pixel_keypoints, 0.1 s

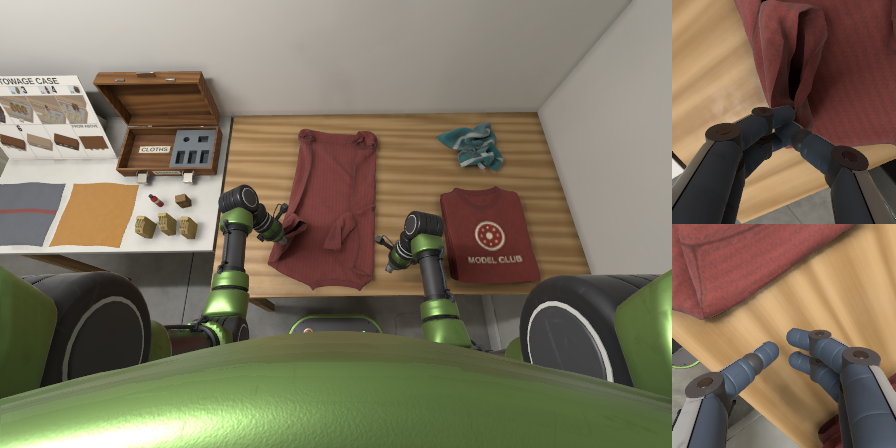R 184 106 969, 0 17 99, 49 -86 15, 7, tips 0 -13 146, 12 11 146, -12 11 146. L -188 41 974, 0 24 97, 79 60 -15, 0, tips 0 1 143, 12 0 145, -12 1 146. Base. Head 0 68. Camera 1021, 0 -38 -93

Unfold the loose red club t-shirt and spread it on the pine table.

R564544501553556500558541501t500500500i500501500m500500500 L433505500t500477484i500520488m500521487
